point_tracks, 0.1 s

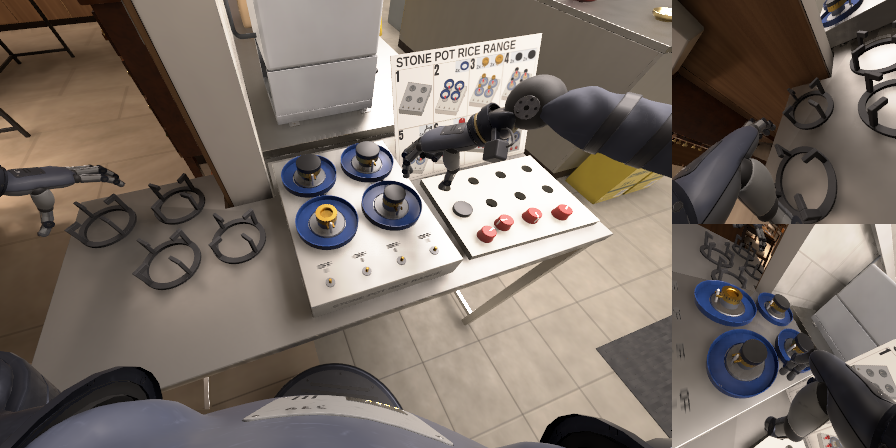R 194 -101 568, 0 57 82, -85 -44 30, 62, tips 15 8 124, 24 85 126, 6 85 125, -10 41 65, -22 39 58. L -550 -32 582, 1 58 82, -53 70 -49, 96, tips 15 35 107, 21 -129 108, 4 -129 109, -12 -130 106, -31 -124 84. Base. Camera 526, 0 -58 -82
0: (443.2, 128.5, 0.469)
1: (442.7, 184.0, 0.555)
2: (406.8, 169.5, 0.580)
3: (0.015, 0.008, 0.124)
4: (0.024, 0.085, 0.126)
5: (0.006, 0.085, 0.125)
6: (-0.010, 0.041, 0.065)
7: (-0.022, 0.039, 0.058)
10: (37.1, 168.2, 0.484)
11: (60.7, 227.0, 0.554)
12: (112.3, 191.9, 0.611)
13: (0.015, 0.035, 0.107)
14: (0.021, -0.129, 0.108)
15: (0.004, -0.129, 0.109)
16: (-0.012, -0.130, 0.106)
17: (-0.031, -0.124, 0.084)
base: (0.000, 0.000, 0.000)

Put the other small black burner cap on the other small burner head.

0: (464.9, 136.6, 0.483)
1: (461.3, 189.4, 0.569)
2: (425.2, 175.1, 0.594)
4: (0.023, 0.085, 0.126)
5: (0.006, 0.086, 0.125)
6: (-0.010, 0.040, 0.066)
7: (-0.021, 0.039, 0.059)
10: (37.0, 168.4, 0.484)
11: (60.6, 227.2, 0.554)
12: (112.2, 192.1, 0.610)
16: (-0.013, -0.130, 0.105)
